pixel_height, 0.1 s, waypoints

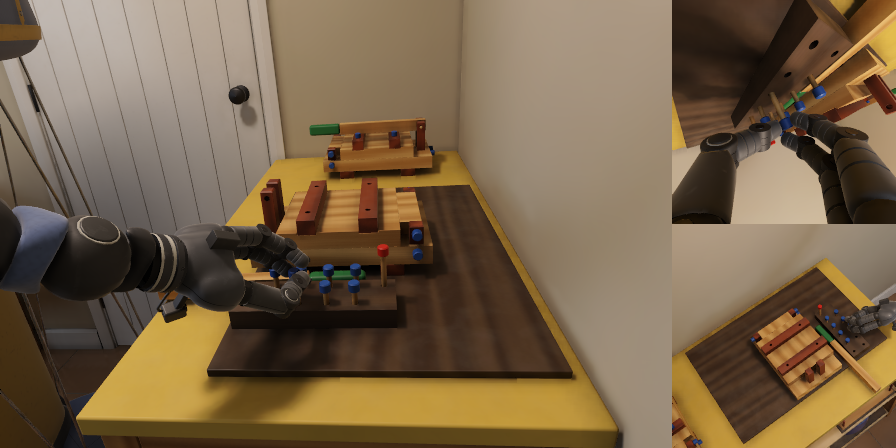R -80 296 527, 61 47 64, -45 -46 76, 3, tips 0 -14 175, 15 17 178, -15 7 176. Base. Camera 394, -3 40 92, 100 8 0

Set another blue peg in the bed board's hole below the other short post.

R289228159500499500497t500519491i500481492m500487494 B500500501
